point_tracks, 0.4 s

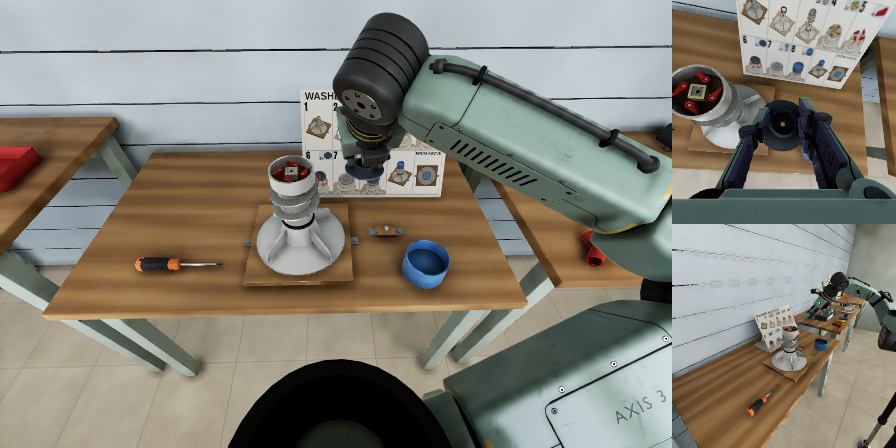R 51 -122 509, 4 7 100, 99 -16 -3, 36. Base. Head 2 49. Camera 608, 0 -66 -75
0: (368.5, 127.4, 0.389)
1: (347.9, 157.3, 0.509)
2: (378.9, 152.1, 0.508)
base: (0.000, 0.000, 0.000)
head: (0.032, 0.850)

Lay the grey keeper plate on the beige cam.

0: (306.9, 146.0, 0.376)
1: (294.7, 169.6, 0.494)
2: (320.2, 161.8, 0.498)
